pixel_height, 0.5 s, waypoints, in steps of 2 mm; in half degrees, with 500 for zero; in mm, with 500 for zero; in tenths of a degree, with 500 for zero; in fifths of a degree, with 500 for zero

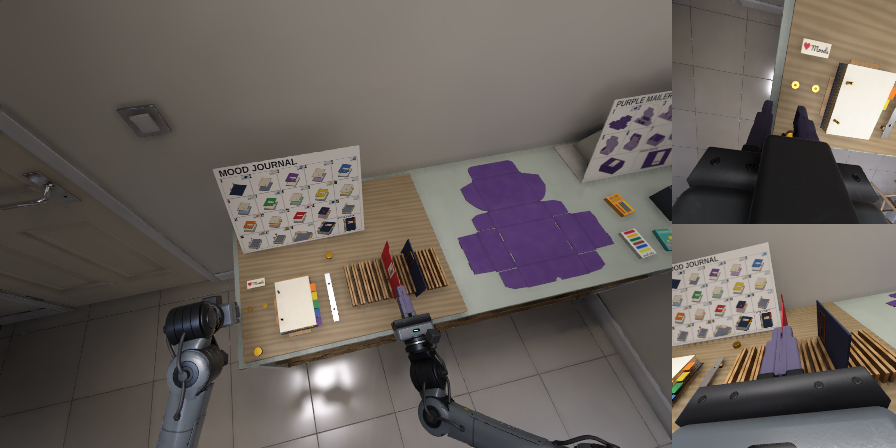R 179 763 194, -21 0 98, 98 0 21, 0. L -279 742 130, -5 97 25, 98 0 21, 30. Base. Head 0 62. Camera 1689, 0 88 47, 100 0 0

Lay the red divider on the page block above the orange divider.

R385293476493500530499 L227313473 B500500500
